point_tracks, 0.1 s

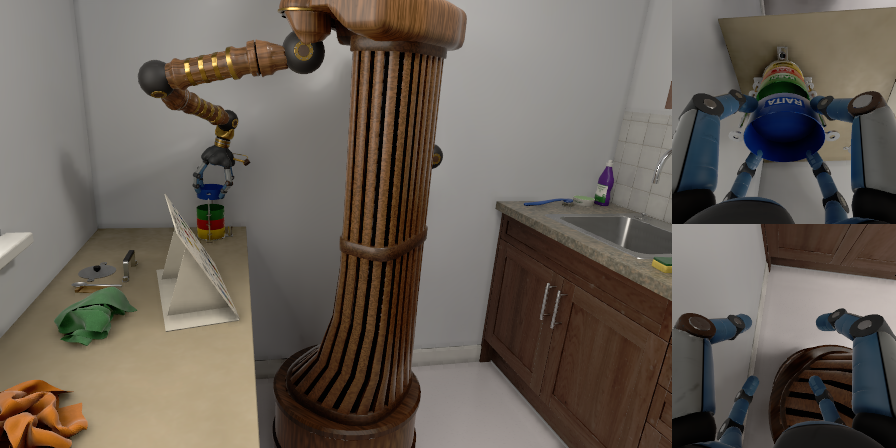R 220 198 2085, 50 77 39, -35 60 -72, 126, tips 0 -73 179, 73 0 179, 0 73 179, -73 0 179. L -500 -139 1874, -29 93 25, 77 38 -51, 105, tips 0 62 178, 62 0 178, 0 -63 178, -64 1 178. Base. Camera 1447, 5 -95 -30
0: (371.7, 247.2, 2.037)
1: (388.8, 256.7, 2.137)
2: (379.7, 278.5, 2.032)
3: (0.000, -0.073, 0.179)
4: (0.073, 0.000, 0.179)
5: (0.000, 0.073, 0.179)
6: (-0.073, 0.000, 0.179)
10: (217.2, 159.7, 1.844)
11: (220.6, 193.8, 1.842)
12: (200.6, 183.2, 1.905)
13: (0.000, 0.062, 0.178)
14: (0.062, 0.000, 0.178)
15: (0.000, -0.063, 0.178)
16: (-0.064, 0.001, 0.178)
base: (0.000, 0.000, 0.000)

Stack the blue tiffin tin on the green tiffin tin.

0: (371.7, 247.2, 2.037)
1: (388.9, 256.7, 2.137)
2: (379.8, 278.5, 2.032)
4: (0.072, 0.000, 0.179)
10: (216.5, 161.8, 1.847)
11: (218.7, 195.1, 1.849)
12: (201.1, 185.7, 1.905)
13: (0.000, 0.044, 0.174)
14: (0.035, 0.001, 0.172)
15: (-0.002, -0.035, 0.171)
16: (-0.034, 0.000, 0.171)
